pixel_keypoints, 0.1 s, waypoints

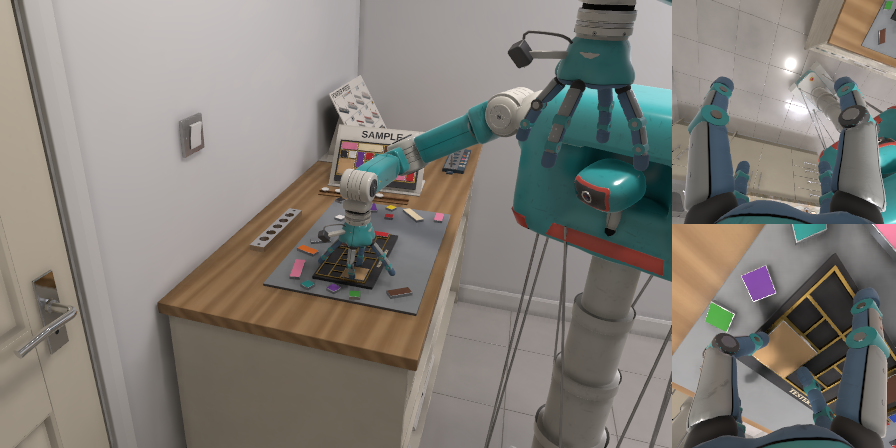R 48 106 1307, -1 90 44, 30 -41 86, 47, tips 0 -30 123, 88 0 115, 0 30 123, -88 0 115. L 294 -95 662, -2 90 43, -69 -32 65, 126, tips 0 73 123, 73 0 123, 0 -73 123, -73 0 123. Base. Camera 695, 2 -90 -43

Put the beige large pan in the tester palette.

R520497500515576497522554502t500497500i508500494m500503501r493500494 L761229500 B499500499
